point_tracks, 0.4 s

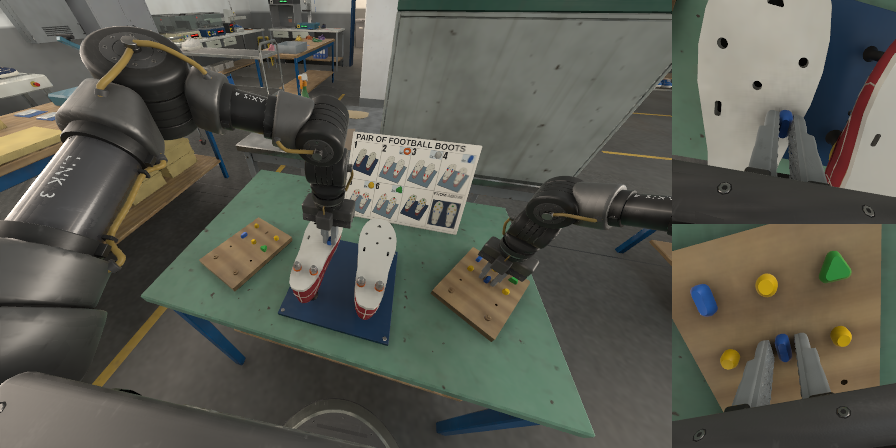R 437 155 640, 0 71 71, 65 53 -54, 21. L -16 37 571, 0 71 71, 96 19 -19, 11. Base. Camera 593, 0 -71 -71
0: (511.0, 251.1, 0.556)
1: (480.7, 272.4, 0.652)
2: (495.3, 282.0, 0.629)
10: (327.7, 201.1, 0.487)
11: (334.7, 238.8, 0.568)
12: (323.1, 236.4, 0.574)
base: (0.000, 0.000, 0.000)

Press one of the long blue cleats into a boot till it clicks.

0: (511.0, 251.2, 0.556)
1: (484.3, 274.9, 0.646)
2: (491.5, 279.6, 0.635)
10: (327.8, 201.1, 0.487)
11: (337.6, 239.4, 0.567)
12: (320.4, 235.9, 0.576)
